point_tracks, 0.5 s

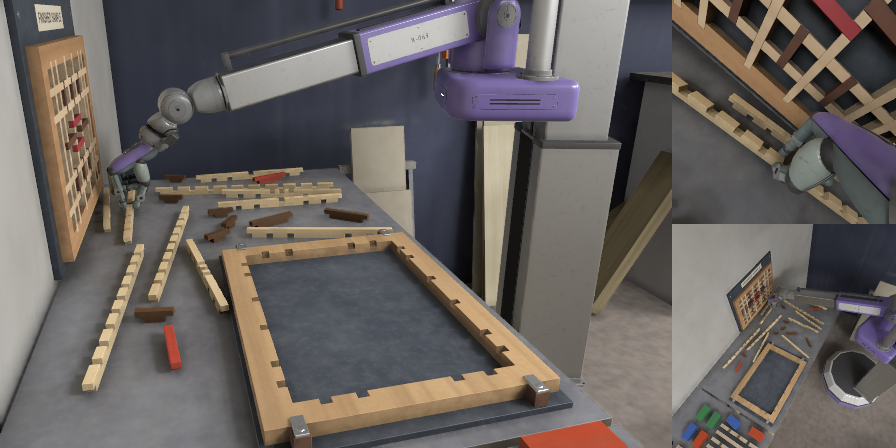R -438 -44 1236, 0 94 34, -96 10 -28, 0, tips 16 39 121, 16 62 122, 7 34 82, -8 30 73, -17 31 64. Base. Camera 1202, 0 -94 -34
0: (123.0, 147.3, 1.195)
1: (134.9, 202.2, 1.238)
2: (125.0, 203.0, 1.233)
3: (0.016, 0.039, 0.121)
4: (0.016, 0.062, 0.122)
5: (0.007, 0.034, 0.082)
6: (-0.008, 0.030, 0.073)
7: (-0.017, 0.031, 0.064)
base: (0.000, 0.000, 0.000)

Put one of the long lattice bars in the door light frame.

0: (121.9, 139.5, 1.189)
1: (134.0, 194.9, 1.233)
2: (123.8, 195.7, 1.227)
3: (0.016, 0.047, 0.119)
4: (0.017, 0.058, 0.121)
5: (0.007, 0.033, 0.075)
6: (-0.008, 0.028, 0.067)
7: (-0.017, 0.031, 0.060)
